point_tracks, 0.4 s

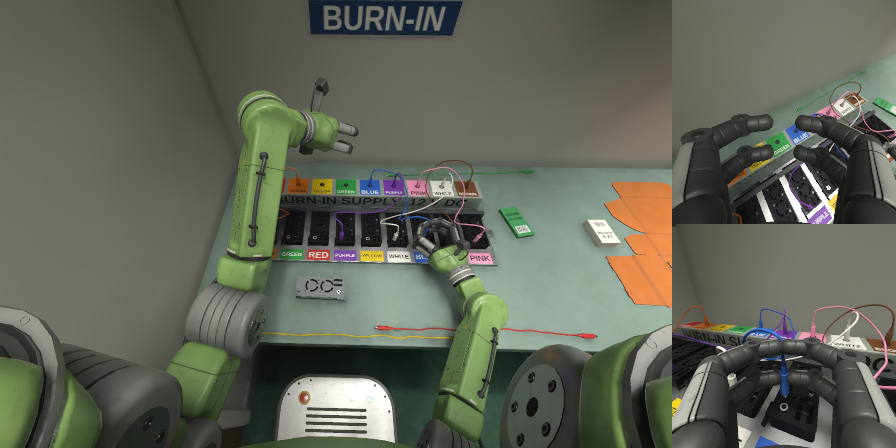R 248 -1 741, -32 -77 56, 95 -26 18, 0, tips 18 -7 130, 18 5 130, -18 10 129, -18 -10 129. L 6 -213 631, 45 -24 86, 84 45 -31, 21, tips 19 18 131, 18 -19 130, -18 -19 130, -18 19 131. Base. Camera 711, 0 -57 -82
0: (449.4, 259.4, 0.675)
1: (421.9, 223.6, 0.740)
2: (428.4, 221.7, 0.743)
3: (0.018, -0.007, 0.130)
4: (0.018, 0.005, 0.130)
5: (-0.018, 0.010, 0.129)
6: (-0.018, -0.010, 0.129)
10: (310.8, 128.5, 0.527)
11: (345.2, 134.8, 0.624)
12: (330.5, 128.7, 0.637)
13: (0.019, 0.018, 0.131)
14: (0.018, -0.019, 0.130)
15: (-0.018, -0.019, 0.130)
16: (-0.018, 0.019, 0.131)
base: (0.000, 0.000, 0.000)

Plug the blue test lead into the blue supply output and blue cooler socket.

0: (446.5, 261.7, 0.687)
1: (419.7, 226.3, 0.752)
2: (426.1, 224.4, 0.756)
3: (0.018, 0.011, 0.116)
4: (0.018, -0.022, 0.107)
5: (-0.018, -0.016, 0.109)
6: (-0.018, 0.016, 0.109)
10: (310.8, 128.5, 0.527)
11: (345.1, 134.8, 0.624)
12: (330.5, 128.8, 0.637)
14: (0.018, -0.018, 0.130)
16: (-0.018, 0.018, 0.130)
